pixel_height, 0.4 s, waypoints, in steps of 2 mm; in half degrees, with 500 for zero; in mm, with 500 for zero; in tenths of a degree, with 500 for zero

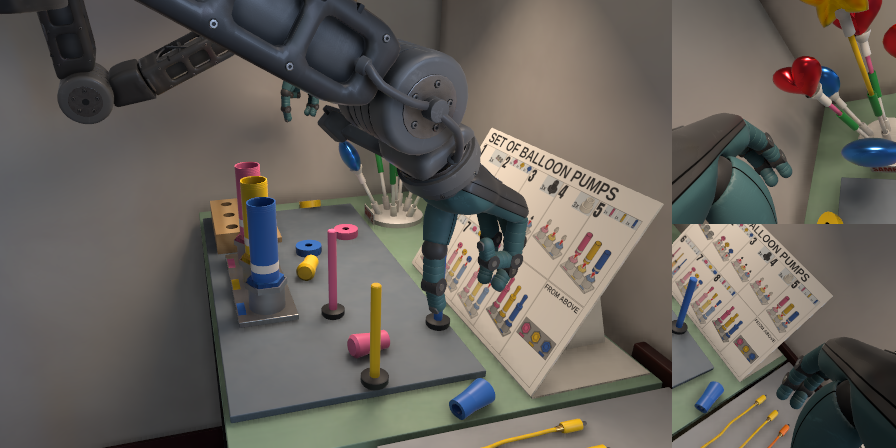R 121 270 493, 1 100 -1, 80 0 60, 60, tips 15 9 124, 24 84 125, 6 84 125, -10 40 66. L -84 270 1288, 0 100 -1, -63 -1 -78, 56, tips 15 -11 125, 23 -82 126, 6 -83 125, -10 -40 66. Base. Camera 1285, 0 38 92, 100 1 0

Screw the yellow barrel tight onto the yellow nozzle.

R412254506500446500501t500500500i500500500m500500500r500500500 L298112507500500500501t500500500i500500500m500500500r500500500
